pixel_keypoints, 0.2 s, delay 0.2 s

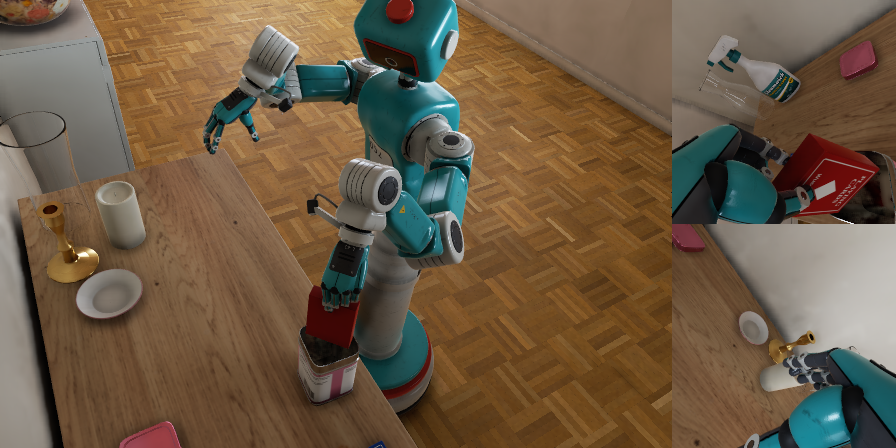R -170 -135 871, -7 71 70, -87 30 -39, 63, tips 10 -8 81, 14 69 82, 3 70 83, -8 70 80, -19 69 68. L -4 101 693, -7 71 70, 34 -64 69, 8, tips 10 -17 82, 10 -42 83, 4 -29 44, -6 -27 39, -14 -26 36. Camera 763, 7 -72 -70

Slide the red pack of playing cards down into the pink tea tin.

R392281500421370500374387500 L498530520496615511492631519t501492498i501508497m500500501r500500500l500500500
